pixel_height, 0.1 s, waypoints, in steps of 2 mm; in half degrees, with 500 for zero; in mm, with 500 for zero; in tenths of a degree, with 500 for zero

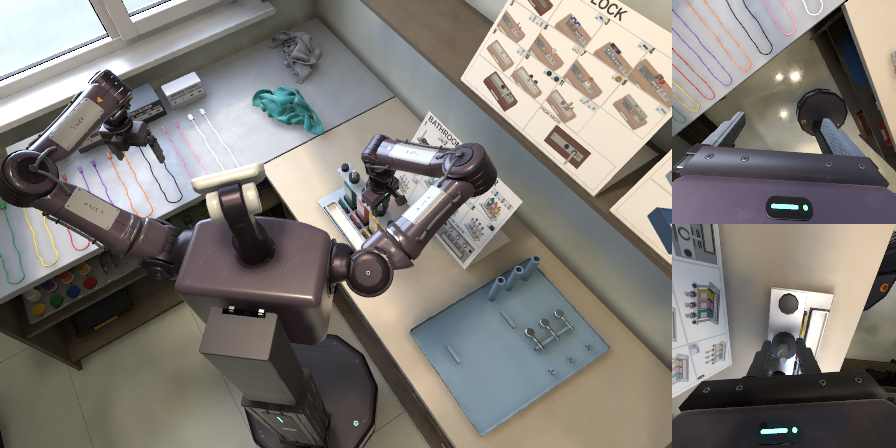R 58 1250 804, 1 100 1, -73 1 -68, 35. L -604 1011 847, 0 100 0, 99 0 -13, 110. Base. Camera 2190, -5 86 52, 100 6 0

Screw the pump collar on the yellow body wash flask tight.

R379208470500529501491 L140156590500500500500 B500500500
